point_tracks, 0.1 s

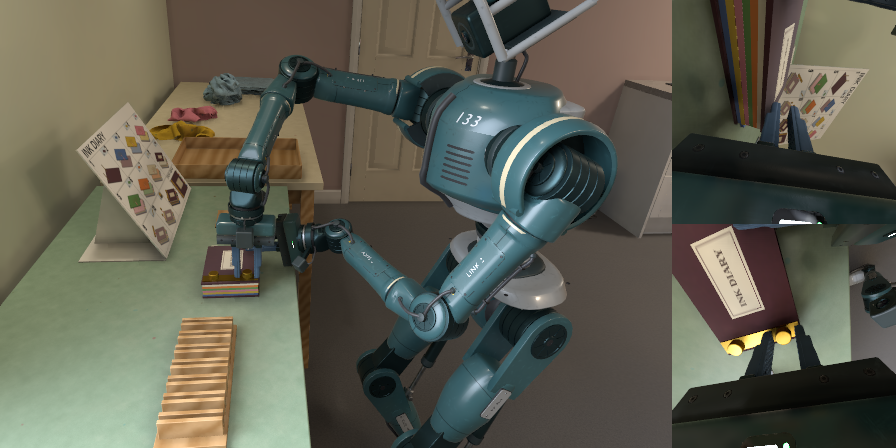R -182 96 1011, -7 89 45, 100 3 8, 29. L -195 43 1117, -98 8 19, -15 -89 -42, 11. Base. Camera 604, 5 -89 -45
0: (245.5, 217.5, 0.957)
1: (234.5, 269.4, 1.009)
2: (258.3, 270.0, 1.013)
10: (300.1, 237.9, 1.095)
11: (247.7, 235.6, 1.111)
12: (250.8, 247.7, 1.124)
base: (0.000, 0.000, 0.000)

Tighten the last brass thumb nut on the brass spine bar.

0: (245.1, 217.1, 0.956)
1: (234.3, 271.4, 1.000)
2: (257.3, 267.2, 1.020)
10: (299.6, 239.0, 1.096)
11: (247.2, 236.9, 1.112)
12: (250.6, 249.3, 1.126)
